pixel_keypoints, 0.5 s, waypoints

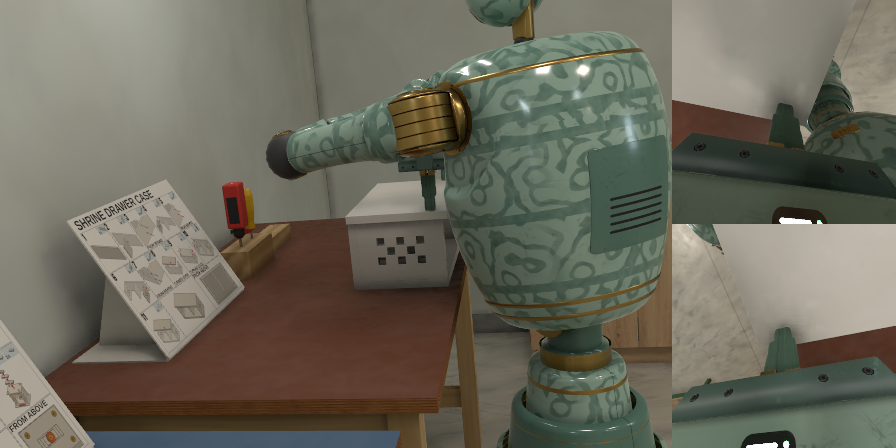R 269 -120 1972, 9 97 21, -97 4 23, 0. L 193 -41 1644, 10 97 21, 97 -5 -24, 0. Base. Camera 1297, -11 -97 -21

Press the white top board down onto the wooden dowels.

R605313501614387500603387501 L583337487593425487581426488 B500500500
